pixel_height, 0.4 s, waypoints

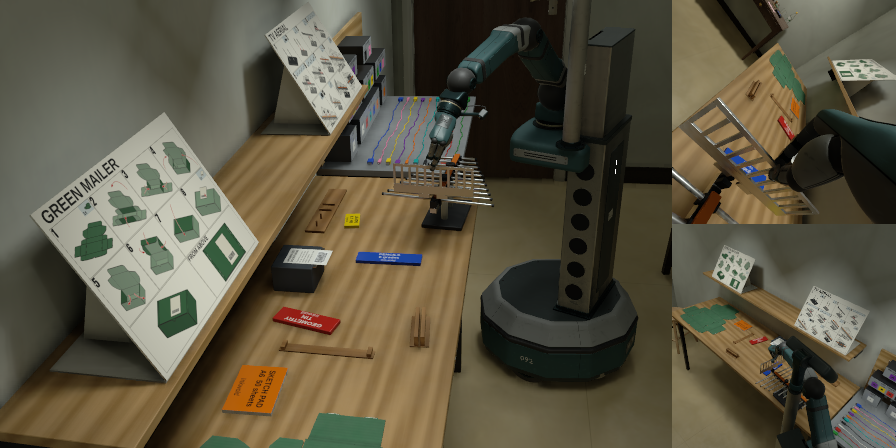R 210 782 1857, -28 96 2, -39 -9 -92, 0, tips 15 40 124, 16 54 126, 7 45 63. Base. Camera 1025, -3 45 89, 100 7 0

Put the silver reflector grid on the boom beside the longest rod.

R432165239t501510497i502489496m500500500 B500500500
